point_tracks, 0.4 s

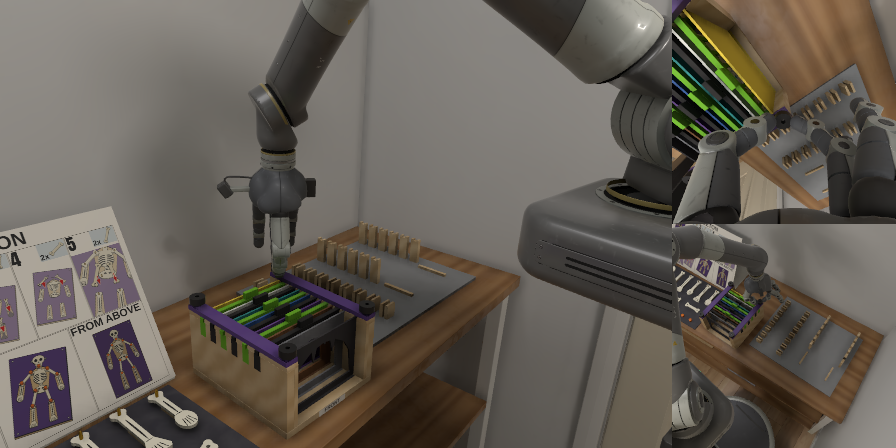R -106 64 981, -4 92 38, -18 -38 91, 19, tips 0 -23 176, 30 95 176, 0 19 177, -30 94 176. Base. Camera 559, 4 -94 -35
0: (277.1, 195.8, 0.935)
1: (277.8, 262.8, 0.963)
2: (276.1, 253.4, 0.998)
3: (0.000, -0.023, 0.176)
4: (0.030, 0.095, 0.176)
5: (0.000, 0.019, 0.177)
6: (-0.030, 0.094, 0.176)
base: (0.000, 0.000, 0.000)

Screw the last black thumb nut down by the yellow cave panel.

0: (276.0, 195.2, 0.936)
1: (272.7, 259.9, 0.972)
2: (282.2, 255.6, 0.989)
3: (0.000, -0.013, 0.172)
4: (0.030, 0.094, 0.177)
5: (0.000, 0.003, 0.171)
